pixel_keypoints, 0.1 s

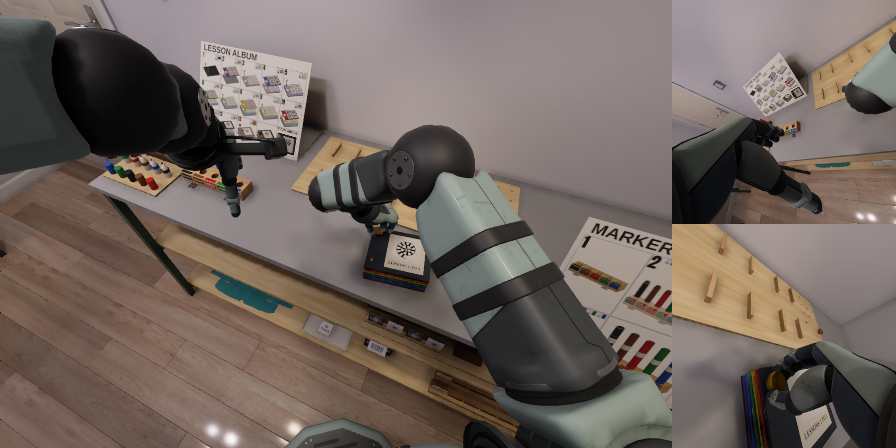R 105 18 746, -1 65 76, 92 -30 26, 17, tips 9 25 104, 21 54 105, 5 55 105, -8 34 49. L -148 -57 440, 0 63 77, 21 76 -62, 81, tips 13 10 103, 18 -89 104, 3 -89 105, -11 -90 102. Base. Camera 1457, 0 -63 -77

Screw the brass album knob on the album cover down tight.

R547460500537513504544509497t507520493i497489496m500490496r500501499 L372328499 B500500500
